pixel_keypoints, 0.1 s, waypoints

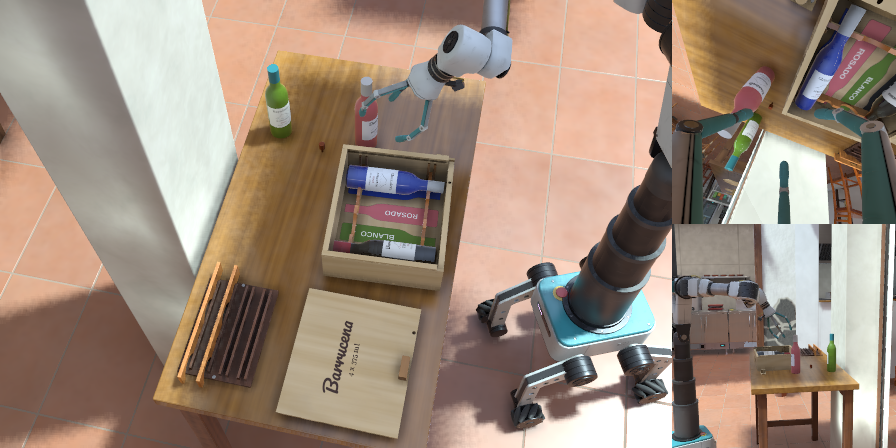R 113 -248 1762, -50 35 79, -32 78 -54, 105, tips 0 -60 199, 51 29 200, -50 29 200. Base. Camera 1611, -3 -52 -85

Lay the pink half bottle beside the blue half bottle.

R591296522557306515544355504t500500500i500500500m500500500 B500501500
